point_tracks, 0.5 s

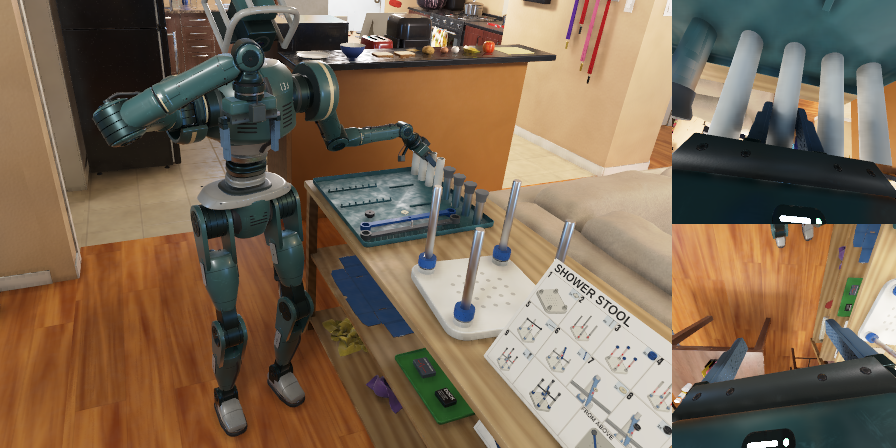R -192 -169 1195, -4 88 48, 81 -25 53, 110. L 394 -256 2173, 63 53 57, -34 -47 82, 32. Base. Camera 909, 4 -88 -48
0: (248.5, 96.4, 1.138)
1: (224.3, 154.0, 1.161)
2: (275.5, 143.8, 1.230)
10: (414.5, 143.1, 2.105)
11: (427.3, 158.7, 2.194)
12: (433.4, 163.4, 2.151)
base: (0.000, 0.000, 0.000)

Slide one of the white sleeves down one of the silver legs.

10: (415.8, 131.8, 2.082)
11: (430.6, 149.3, 2.158)
12: (433.0, 151.1, 2.141)
